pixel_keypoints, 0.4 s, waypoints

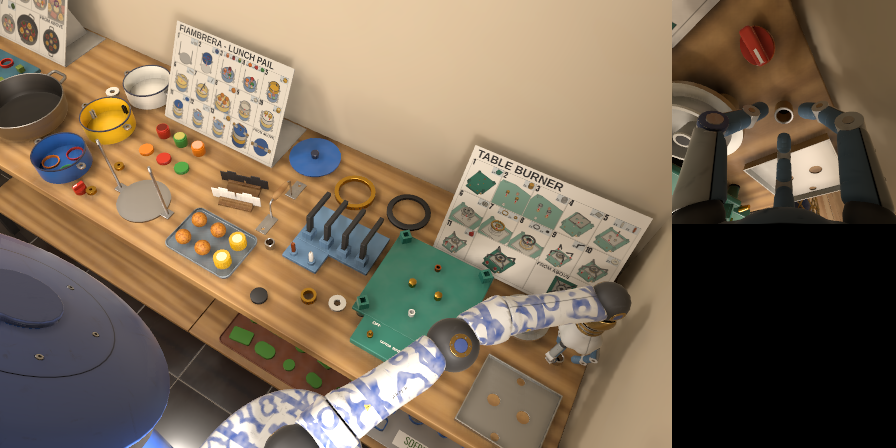R 523 294 1237, 0 58 81, -5 81 -58, 40, tips 0 -29 147, 23 14 146, -25 14 146. Base. Camera 2079, 1 -58 -81

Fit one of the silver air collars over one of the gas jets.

R742664509719675510725717507t500501500i506503501m500501500 B500500500
